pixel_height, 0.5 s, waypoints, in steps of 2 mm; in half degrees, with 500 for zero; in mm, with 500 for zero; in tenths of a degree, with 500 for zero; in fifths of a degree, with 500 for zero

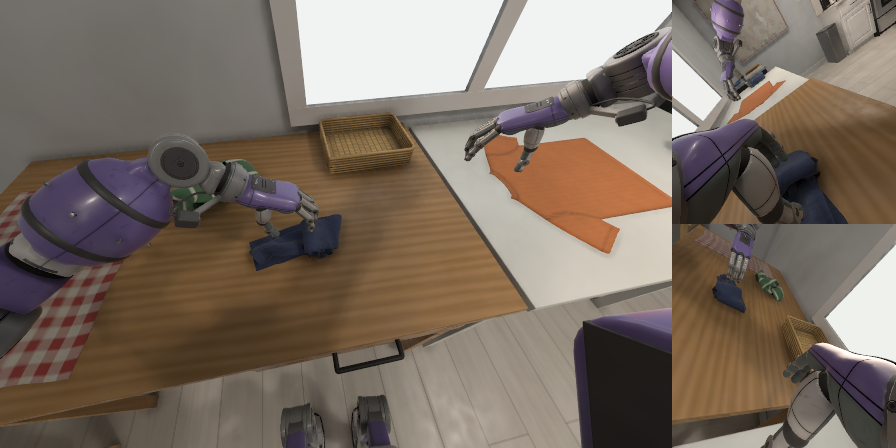R 360 327 418, 0 100 0, -91 0 42, 90, tips 15 -6 124, 21 100 125, 4 99 125, -12 100 121. L -91 381 265, 12 99 2, -98 12 -18, 56, tips 15 -11 124, 21 -83 125, 4 -82 125, -13 -83 122. Base. Head -6 54. Camera 1260, 0 81 59, 100 0 0

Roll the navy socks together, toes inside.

R493160466499501499501t500500500i500501500m500500500r500500500 L310219448491500551501t500500500i500500500m500499499r500500500 B500500500 E500500
